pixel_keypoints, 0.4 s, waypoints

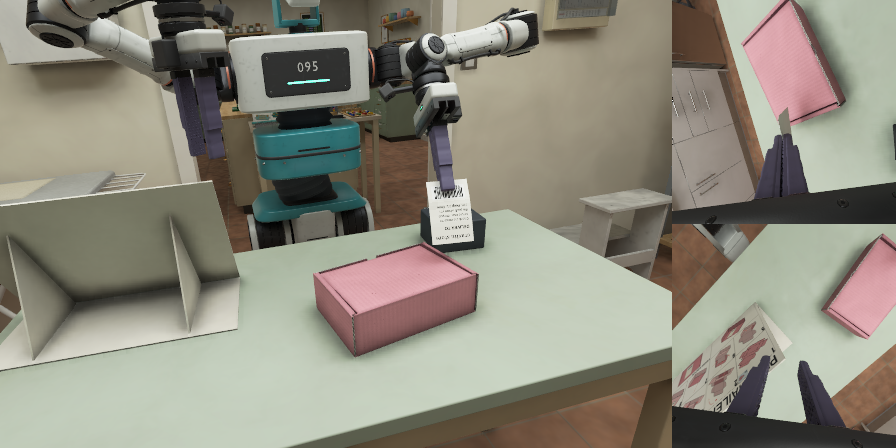R -206 -119 633, 7 92 38, 78 19 -60, 41. L 199 -71 720, 10 98 -17, -4 17 98, 0. Base. Camera 1230, -7 -92 -38

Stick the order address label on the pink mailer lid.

R355266501 L526394386546498386550494393
